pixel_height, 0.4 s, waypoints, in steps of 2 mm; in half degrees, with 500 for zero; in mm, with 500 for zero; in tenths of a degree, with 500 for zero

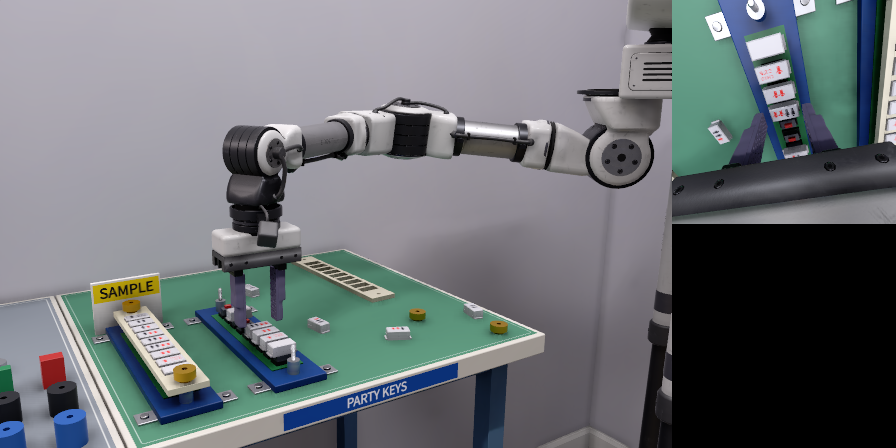R -108 312 819, -1 100 0, -87 -1 -50, 43. Base. Camera 1186, 0 22 98, 100 1 0

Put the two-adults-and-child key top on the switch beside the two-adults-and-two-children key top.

R281298442501554498503 B500500500
